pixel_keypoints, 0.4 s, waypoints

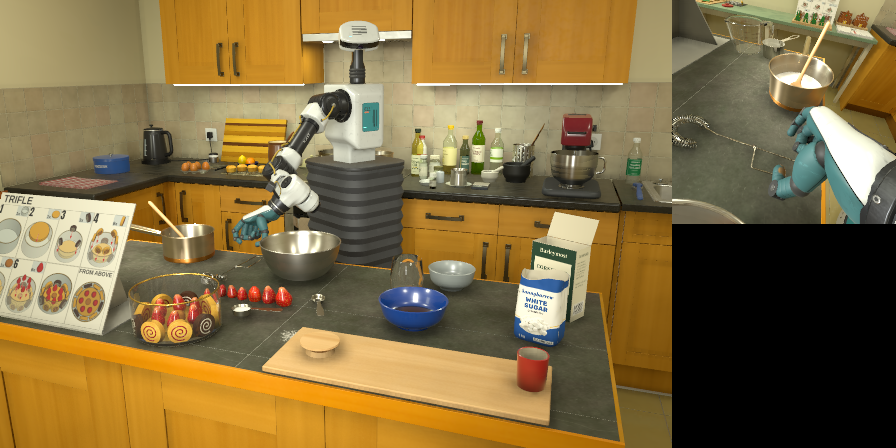R -263 68 1743, -19 96 -19, -90 -10 41, 30, tips 16 16 107, 16 78 107, 6 44 74, -10 40 66, -21 39 60. Base. Camera 557, -1 -97 -25

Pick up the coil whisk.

R420495501420555499404551502t500500500i500500500m500500500r500500500l500500500 B500500500
